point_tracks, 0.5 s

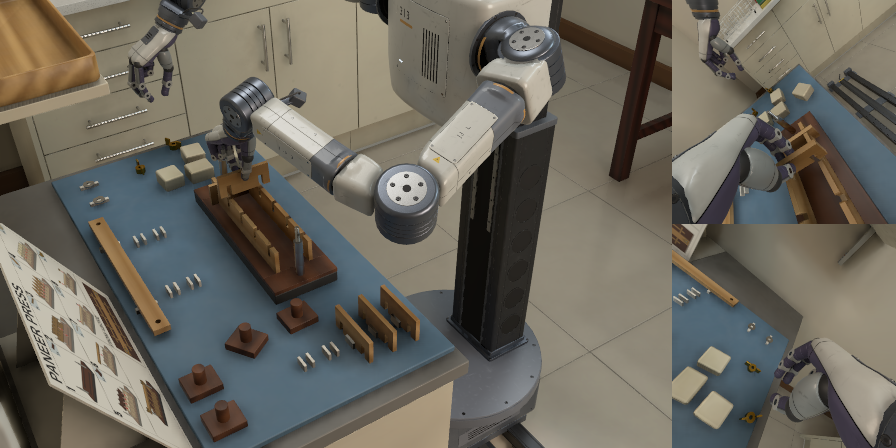R -381 -279 1683, 3 79 61, -85 34 -39, 20, tips 15 29 125, 24 64 126, 7 64 125, -10 40 66, -22 39 59. L -177 -100 1500, 4 79 61, 50 51 -70, 4, tips 15 -38 124, 24 -57 125, 6 -57 125, -10 -42 56, -22 -42 51. Base. Camera 1758, -3 -80 -60
0: (145.2, 38.4, 1.610)
1: (164.1, 88.7, 1.691)
2: (146.4, 93.8, 1.675)
3: (0.015, 0.029, 0.125)
4: (0.024, 0.064, 0.126)
5: (0.007, 0.064, 0.125)
6: (-0.010, 0.040, 0.066)
7: (-0.022, 0.039, 0.059)
10: (234.2, 114.6, 1.427)
11: (244.1, 173.1, 1.492)
12: (238.8, 167.3, 1.508)
13: (0.015, -0.038, 0.124)
14: (0.024, -0.057, 0.125)
15: (0.006, -0.057, 0.125)
16: (-0.010, -0.042, 0.056)
17: (-0.022, -0.042, 0.051)
base: (0.000, 0.000, 0.000)

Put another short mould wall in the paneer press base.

0: (145.3, 38.4, 1.610)
1: (164.3, 88.8, 1.691)
2: (146.5, 93.9, 1.675)
3: (0.015, 0.029, 0.124)
5: (0.007, 0.065, 0.126)
6: (-0.010, 0.041, 0.066)
7: (-0.021, 0.039, 0.059)
10: (241.9, 128.8, 1.421)
11: (244.9, 180.4, 1.503)
12: (240.4, 173.8, 1.514)
13: (0.017, -0.049, 0.120)
14: (0.023, -0.051, 0.124)
15: (0.006, -0.052, 0.123)
16: (-0.010, -0.042, 0.057)
